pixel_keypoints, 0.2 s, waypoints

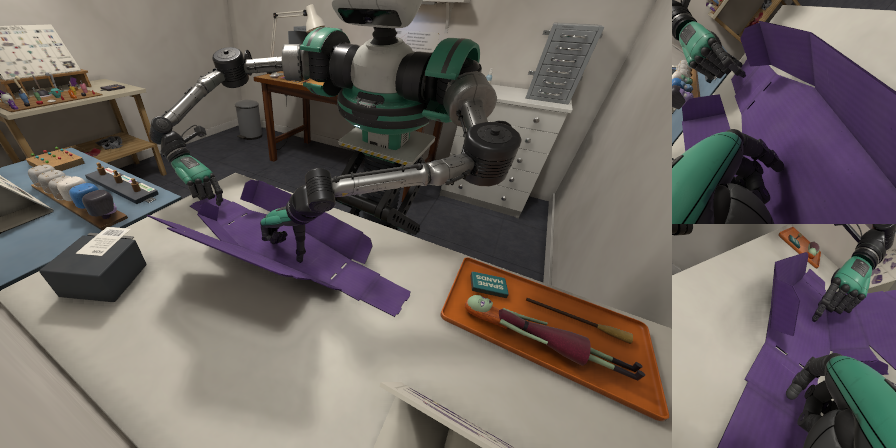R -363 -68 876, 8 84 53, 82 25 -52, 45, tips 14 4 119, 15 85 118, 6 44 74, -10 40 66, -21 39 59. L -120 56 721, -11 85 52, 76 41 -51, 54, tips 15 0 124, 15 -93 126, 6 -44 74, -10 -40 66, -22 -39 59. Base. Camera 1272, 3 -81 -59

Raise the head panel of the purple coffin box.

R361400483369456482380462491t501509497i500500500m500500500r500500501l500500500 L452477514460550519443535508t505491501i501511501m500500499r500500500l500500500
